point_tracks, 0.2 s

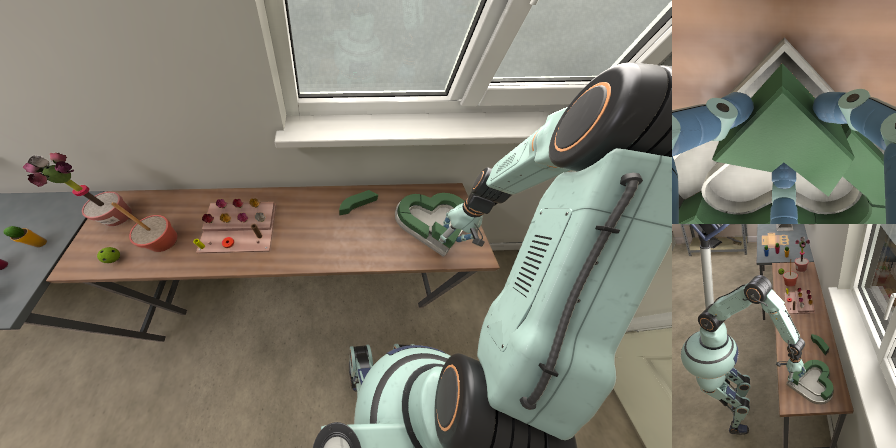R 395 40 776, -1 54 84, -90 -38 23, 45, tips 0 -31 146, 26 15 146, -27 16 147. Base. Camera 763, 0 -53 -84
0: (466.3, 214.5, 0.675)
1: (458.6, 238.1, 0.768)
2: (439.4, 230.8, 0.784)
3: (0.000, -0.031, 0.146)
4: (0.026, 0.015, 0.146)
5: (-0.027, 0.016, 0.147)
base: (0.000, 0.000, 0.000)

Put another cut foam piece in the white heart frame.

0: (463.8, 217.1, 0.687)
1: (454.4, 239.3, 0.782)
2: (439.8, 233.6, 0.794)
3: (0.000, -0.029, 0.146)
4: (0.023, 0.013, 0.146)
5: (-0.023, 0.013, 0.146)
